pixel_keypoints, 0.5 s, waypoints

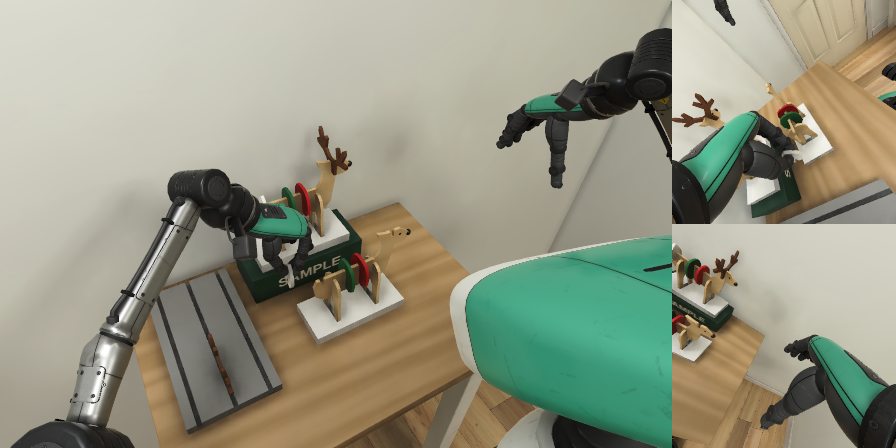R 307 -102 718, -2 73 68, -43 -62 65, 96, tips 15 -12 123, 21 106 124, 4 106 125, -13 107 122, -28 104 102. L -76 70 736, 0 72 69, -87 34 -36, 2, tips 14 -37 124, 24 -53 126, 7 -55 125, -10 -42 58, -22 -41 52. Base. Camera 730, 2 -73 -68

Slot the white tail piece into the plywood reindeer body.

R717298500 L482473518479556517488551515t501491497i499505497m500504498r501501501l500500500
